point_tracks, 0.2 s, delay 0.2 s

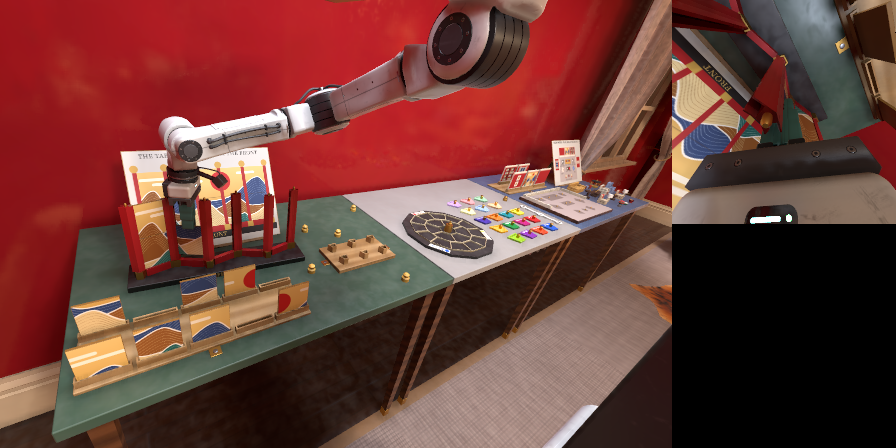R -380 -3 798, -14 86 49, 12 51 -85, 4. Base. Camera 570, 13 -87 -47
0: (183.3, 178.8, 0.739)
1: (189.1, 219.6, 0.808)
2: (186.5, 224.4, 0.788)
base: (0.000, 0.000, 0.000)

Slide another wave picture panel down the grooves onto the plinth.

0: (183.2, 179.0, 0.739)
1: (189.7, 218.6, 0.814)
2: (185.8, 225.7, 0.783)
